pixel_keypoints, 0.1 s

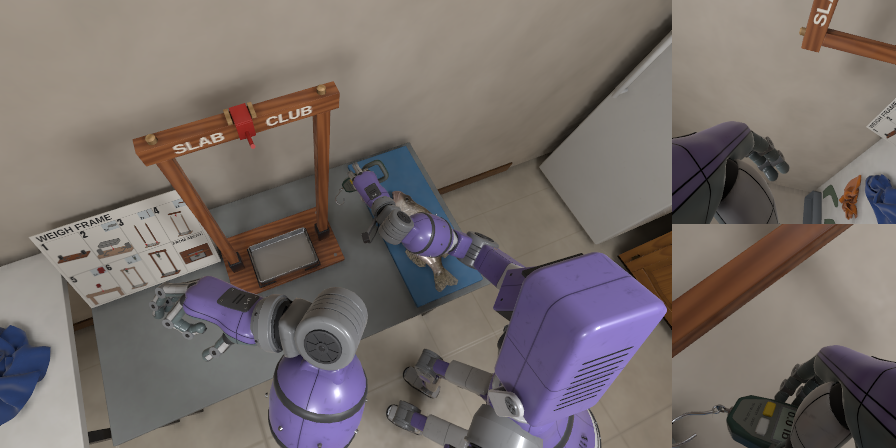R 69 -124 1109, -9 -28 96, -50 -82 -29, 45, tips 15 20 127, 25 79 126, 3 81 126, -10 41 66. L -202 145 509, -68 58 46, 68 73 8, 70, tips 15 -4 125, 23 -89 126, 7 -89 125, -10 -40 66. Base. Camera 1946, 3 -40 -92

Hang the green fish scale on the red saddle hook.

R529450497528447494517429500t501537490i499483497m500484496r500500499 L400591501t500500500i500500500m500499500r500500499 B500500500
